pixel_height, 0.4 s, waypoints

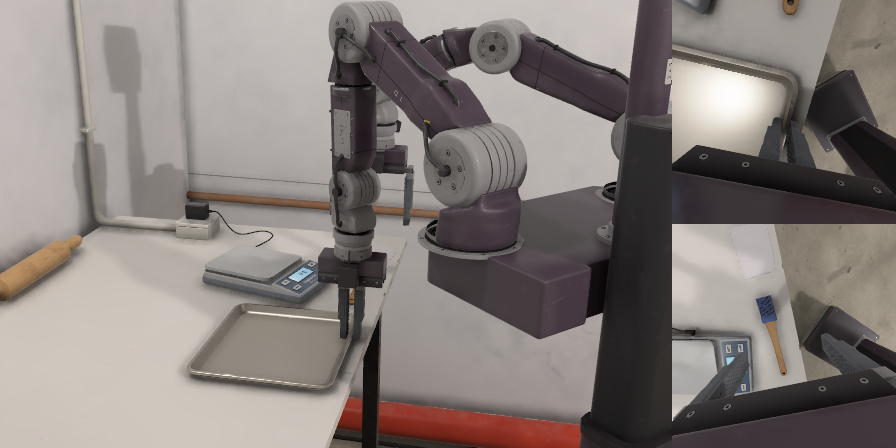R 84 486 1494, 0 100 0, 98 0 -21, 110. L 29 615 1238, -1 100 1, 98 1 -21, 11. Camera 632, 0 32 95, 100 -1 0

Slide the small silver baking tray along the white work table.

R376215146 L350329017499500499534
